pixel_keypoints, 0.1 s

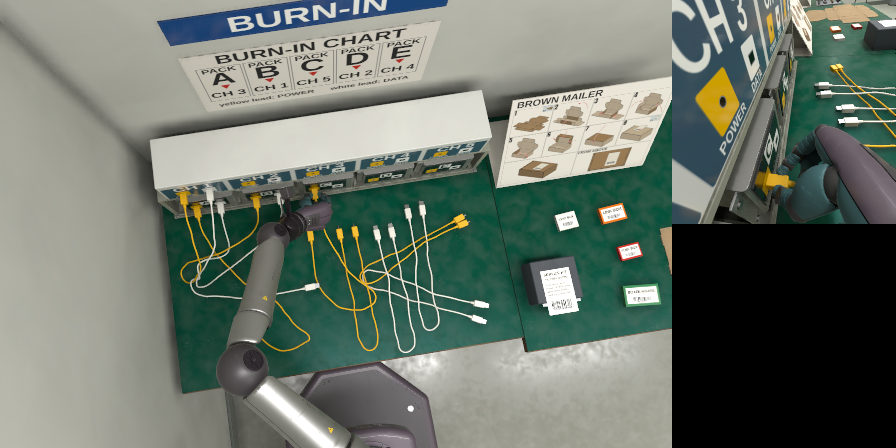R -55 -76 1556, -10 -48 87, 99 3 13, 2, tips 12 35 123, 16 59 125, 7 45 63, -10 43 56, -22 42 51. Base. Camera 1581, 0 -19 -98

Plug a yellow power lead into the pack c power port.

R481484501474452501480452501t510530487i506471485m500500500r500500500l501500500 B500500500
